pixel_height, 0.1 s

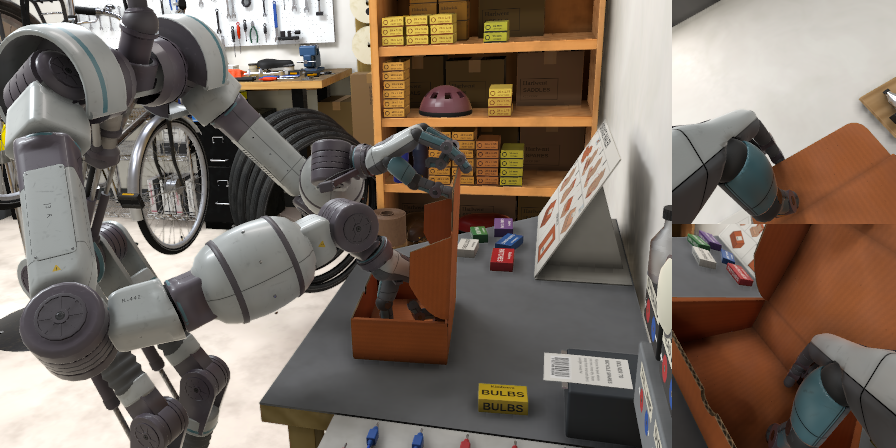R 107 569 1064, 1 100 0, 97 -1 23, 38, tips 21 18 153, 22 98 155, 8 54 93. L 192 312 1138, 80 49 -36, -45 87 19, 19, tips 21 -29 154, 23 -83 155, 9 -54 93. Base. Camera 591, -2 32 95, 100 6 0

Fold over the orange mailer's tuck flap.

R414339001500501500502t504503500i499508500m500500500 L454177278497500493488t501486497i501511497m500500498 B500500500
